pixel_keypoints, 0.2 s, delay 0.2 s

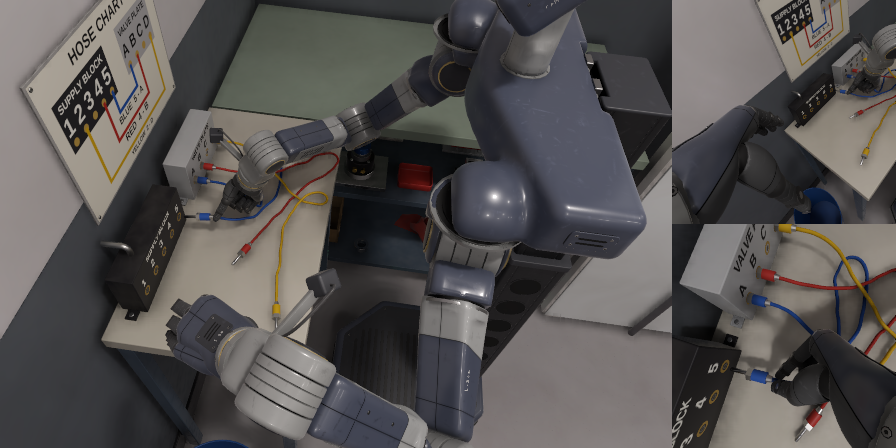R -262 -22 1076, -60 75 27, 7 -29 95, 0, tips 16 37 125, 17 54 126, 6 45 62, -10 43 55, -22 42 51. L -137 142 621, -4 37 93, 84 52 -17, 96, tips 15 12 123, 21 -106 124, 4 -106 125, -13 -107 122, -28 -104 102. Base. Camera 909, 5 -61 -79

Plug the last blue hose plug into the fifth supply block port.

R413422500382486500385482500t501524491i504477490m500500500r500500500l500500500 L376635500431699500360625500 B500500500
